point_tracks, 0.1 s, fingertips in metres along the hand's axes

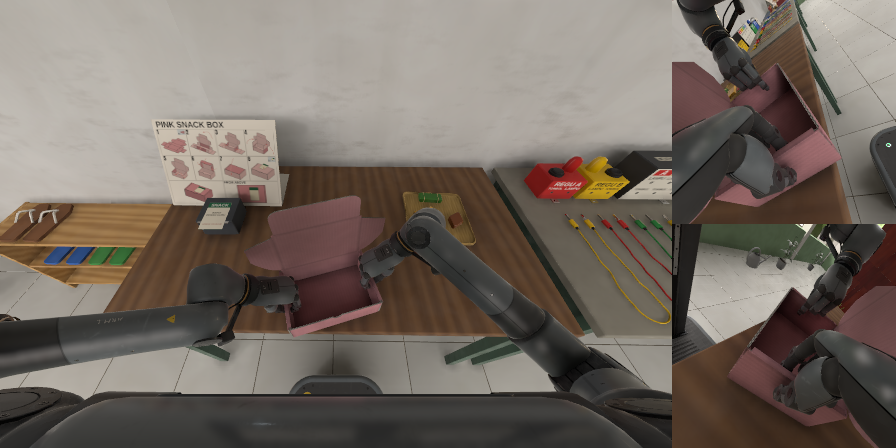R 100 156 626, -1 63 78, -97 19 -17, 0, tips 17 42 123, 25 62 124, 6 45 63, -14 43 56. L -122 214 588, 4 60 80, -94 29 -18, 0, tips 16 -34 123, 24 -55 124, 6 -47 62, -14 -42 56. Base. Head 0 52. Camera 1426, 0 -62 -78
0: (378.7, 257.9, 0.532)
1: (375.0, 279.2, 0.627)
2: (368.2, 280.9, 0.624)
3 thumb: (0.017, 0.042, 0.123)
4 index: (0.025, 0.062, 0.124)
5 middle: (0.006, 0.045, 0.063)
6 ring: (-0.014, 0.043, 0.056)
10: (276.3, 288.8, 0.493)
11: (283.7, 307.6, 0.587)
12: (291.3, 304.9, 0.590)
13 thumb: (0.016, -0.034, 0.123)
14 index: (0.024, -0.055, 0.124)
15 middle: (0.006, -0.047, 0.062)
16 ring: (-0.014, -0.042, 0.056)
base: (0.000, 0.000, 0.000)
head: (0.000, 0.899)

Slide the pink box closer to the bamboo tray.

0: (378.8, 254.9, 0.532)
1: (375.1, 276.8, 0.627)
2: (368.2, 278.4, 0.624)
3 thumb: (0.019, 0.055, 0.118)
4 index: (0.024, 0.050, 0.120)
6 ring: (-0.013, 0.043, 0.056)
10: (273.4, 289.2, 0.500)
11: (281.1, 308.7, 0.592)
12: (288.6, 305.9, 0.596)
13 thumb: (0.019, -0.051, 0.118)
14 index: (0.023, -0.045, 0.119)
15 middle: (0.006, -0.045, 0.064)
16 ring: (-0.013, -0.043, 0.056)
